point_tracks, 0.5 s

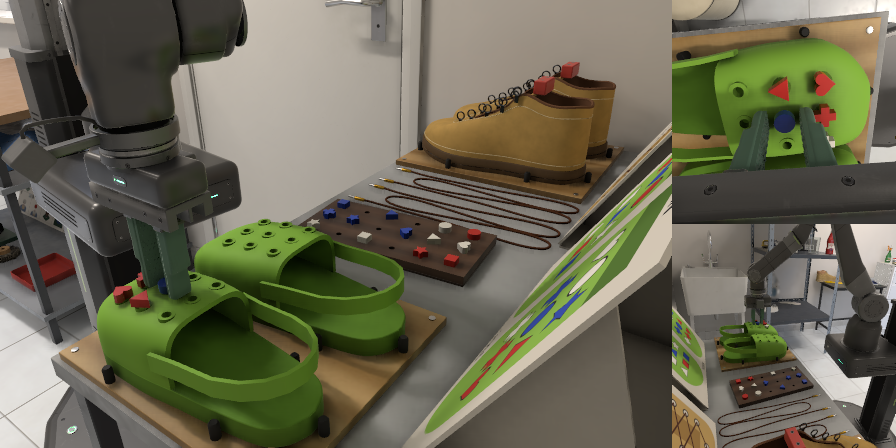R -160 51 519, 3 89 45, -80 -25 55, 26. Camera 365, -4 -89 -45
0: (140.6, 156.0, 0.465)
1: (180.7, 284.2, 0.506)
2: (149.9, 269.3, 0.531)

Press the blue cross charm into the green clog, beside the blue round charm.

0: (139.8, 142.5, 0.461)
1: (178.8, 272.0, 0.503)
2: (150.6, 258.8, 0.527)
